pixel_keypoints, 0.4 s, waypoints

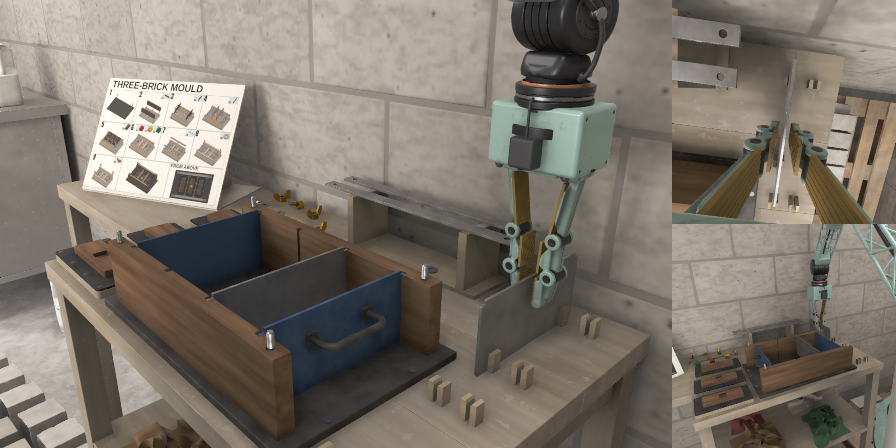R 261 80 787, 1 94 35, 65 26 -71, 19. Base. Camera 448, -2 -94 -35

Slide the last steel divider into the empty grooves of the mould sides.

R704460500687584491701591508 B500500500
